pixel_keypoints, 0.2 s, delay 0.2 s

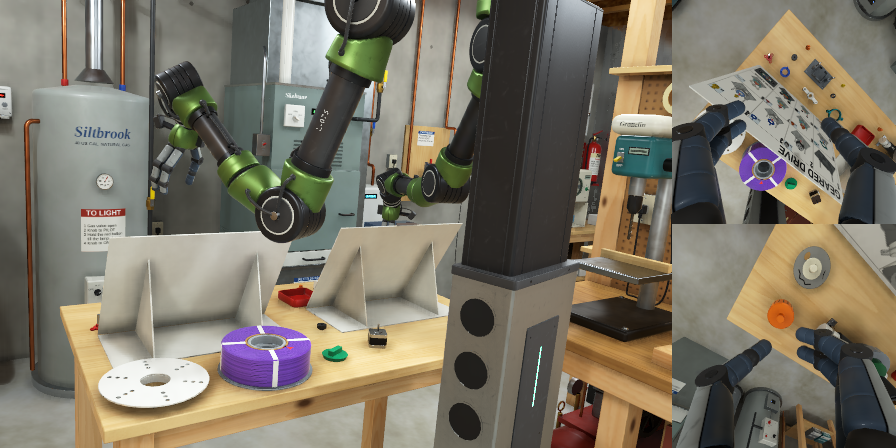R 175 71 1883, -9 97 21, -28 17 -94, 27, tips 0 -22 145, 12 21 146, -12 21 146. L -355 -93 1229, -34 87 36, 38 -22 90, 84, tips 0 51 146, 12 -50 147, -12 -50 147. Base. Camera 1379, 7 -98 -17

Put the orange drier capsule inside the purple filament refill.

R555483508553532508550537503t500500500i500500501m500501500 L353361499355431502323442497t500501500i500500500m500500500 B500500500
